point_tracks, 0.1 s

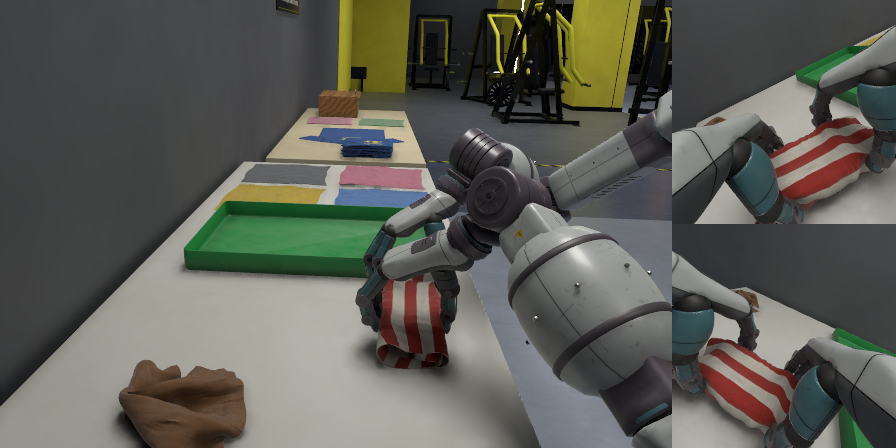R 127 105 1002, -3 99 12, -100 -3 -1, 81, tips 22 5 153, 30 107 155, 5 105 155. L 114 145 887, 1 87 49, 98 9 -17, 80, tips 22 -7 153, 30 -107 154, 6 -106 154. Base. Camera 465, 2 -95 -32
0: (411.6, 214.9, 0.987)
1: (437.1, 284.2, 1.002)
2: (379.4, 282.5, 1.001)
3: (0.022, 0.005, 0.153)
4: (0.030, 0.107, 0.155)
5: (0.005, 0.105, 0.155)
10: (413.7, 251.1, 0.827)
11: (441.6, 320.8, 0.878)
12: (376.8, 313.2, 0.895)
13: (0.022, -0.007, 0.153)
14: (0.030, -0.107, 0.154)
15: (0.006, -0.106, 0.154)
base: (0.000, 0.000, 0.000)

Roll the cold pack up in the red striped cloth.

0: (422.4, 219.3, 0.987)
1: (443.5, 288.4, 1.003)
2: (394.3, 287.0, 1.002)
3: (0.023, 0.028, 0.153)
4: (0.030, 0.094, 0.155)
5: (0.006, 0.097, 0.153)
10: (426.3, 256.4, 0.828)
11: (449.0, 325.1, 0.880)
12: (393.6, 318.6, 0.895)
13: (0.022, -0.027, 0.152)
14: (0.030, -0.094, 0.154)
15: (0.006, -0.098, 0.154)
